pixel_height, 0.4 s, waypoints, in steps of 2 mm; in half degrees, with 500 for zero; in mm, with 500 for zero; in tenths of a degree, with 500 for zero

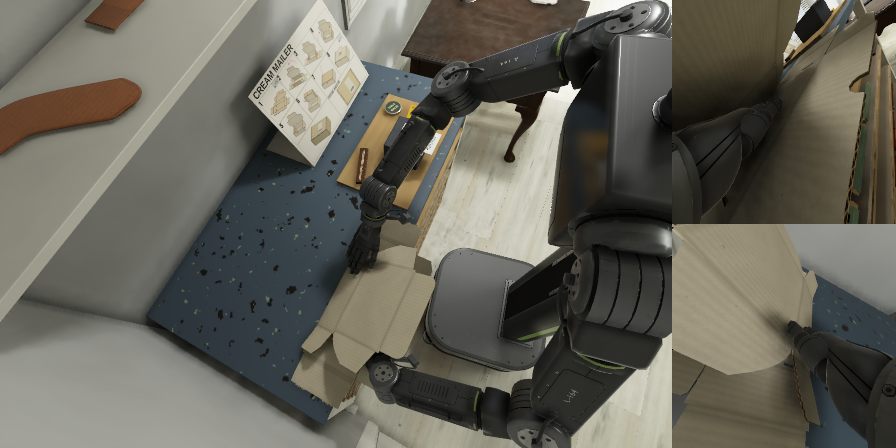R -12 931 325, 26 97 -1, -66 17 -73, 27, tips 45 88 60, 18 125 76, 2 131 83, -15 122 82, -33 104 71. L -44 995 132, -12 95 29, 32 31 -89, 25, tips 47 -87 63, 22 -120 81, 4 -129 85, -15 -122 82, -33 -102 74. Base. Camera 1759, -13 91 40, 99 14 0

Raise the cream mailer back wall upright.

R378251410504497498501t510495503i507495507m503496504r500500500 L370325376495500497485t500500500i502509509m498516514r502509508l500498497 B500500500
